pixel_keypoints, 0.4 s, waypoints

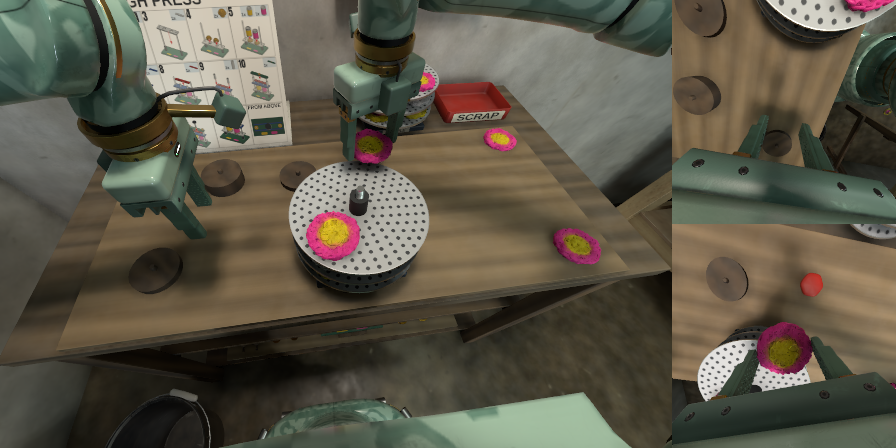R 56 -131 423, 0 56 83, 86 -42 28, 73. L -184 -13 352, 0 56 83, 13 82 -55, 44. Base. Head -7 56. Camera 430, 0 -56 -83

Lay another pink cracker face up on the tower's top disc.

R492294376473441386512392423 L309374499359514500366457500 B500500500
